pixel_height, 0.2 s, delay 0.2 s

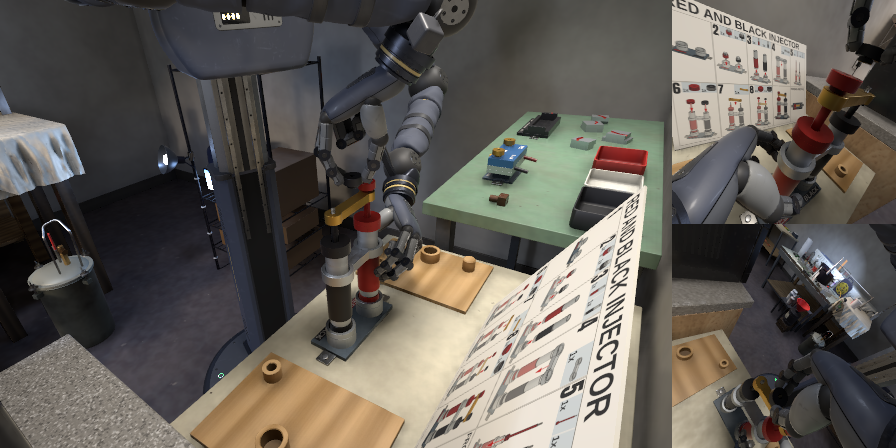R 12 189 494, 0 100 0, -98 0 18, 20, tips 15 29 124, 24 64 125, 6 64 125, -10 43 56, -22 42 51. L 36 369 546, -67 57 -47, -57 0 82, 52, tips 15 -13 124, 24 -80 125, 6 -80 125, -10 -40 66, -21 -39 60. Base. Camera 475, -3 47 88, 100 6 0

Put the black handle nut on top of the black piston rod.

R339178283500500500485t501509498i499493498m500498499r499500500l500500500 L369261106500500500499t500500500i500500500r500500500l499500499 B500500500
